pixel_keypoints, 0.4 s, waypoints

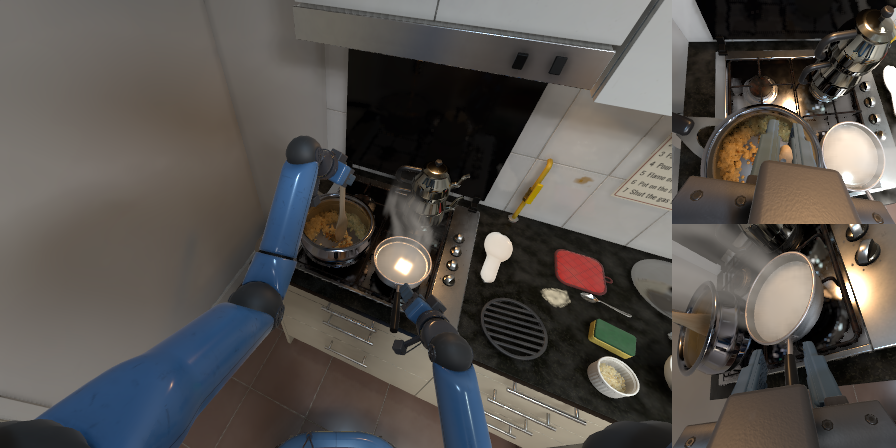R 197 185 773, -8 -26 96, 76 61 22, 42. L 31 -127 819, 43 8 90, 77 49 -41, 14. Base. Head 0 50. Camera 911, 0 -64 -77

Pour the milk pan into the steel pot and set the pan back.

R592644500 L486404520509425520503420514 B500500500 E501500
